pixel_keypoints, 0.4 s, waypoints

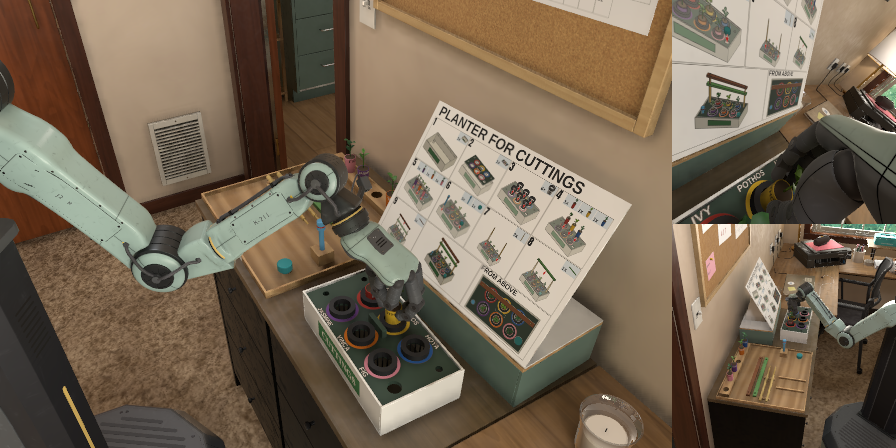R 102 141 1016, 6 82 56, 79 31 -53, 22, tips 19 36 148, 31 76 150, 8 78 149, -13 52 67. Base. Camera 1604, -2 -80 -60

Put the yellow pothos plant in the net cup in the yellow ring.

R555546509547619507564631510t499500500i500501500m500501500r500500500 B500500500
